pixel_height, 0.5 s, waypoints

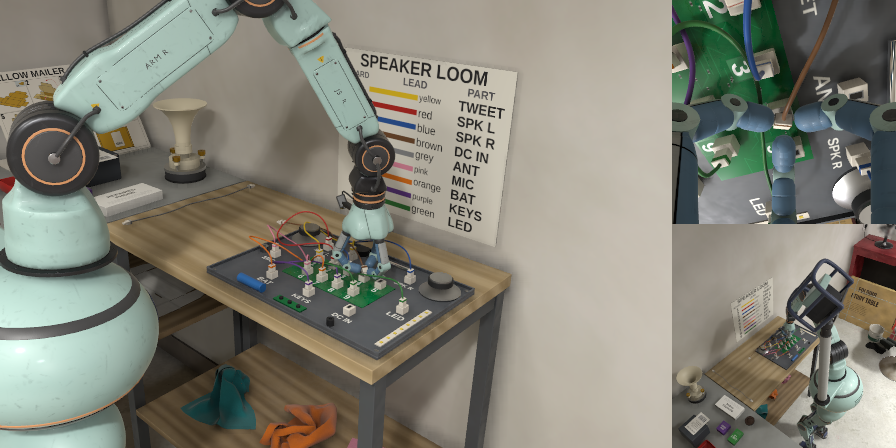R 69 575 1118, 0 100 9, 100 -1 4, 18, tips 0 -17 133, 15 9 133, -15 8 133. Base. Camera 603, 1 39 92, 100 -2 0

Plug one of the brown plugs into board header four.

R365271027489508502499t500500500i500500500m501500500 B500500500
